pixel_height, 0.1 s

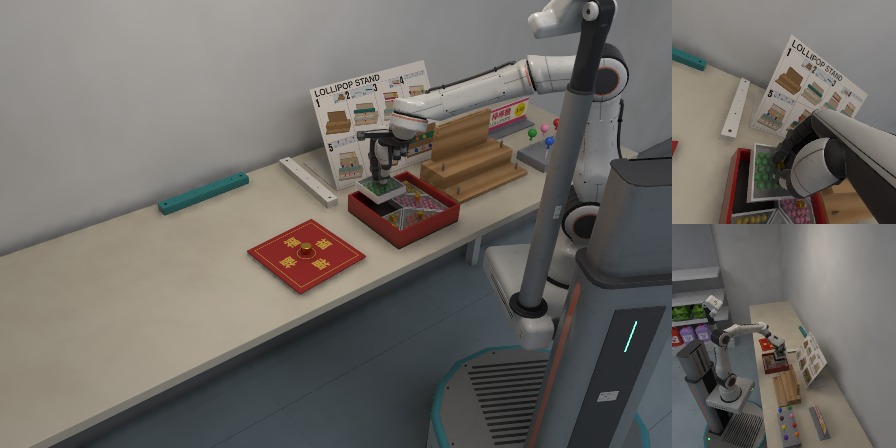R 131 929 1511, -1 100 4, -18 -4 98, 4, tips 21 53 176, 34 78 178, 9 78 177, -14 61 80, -31 59 73. Base. Camera 1045, 1 58 81, 100 -1 0

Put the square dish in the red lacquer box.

R379180110499500500496t502510497i498493497m500497499r500500500l501500501 B500500500
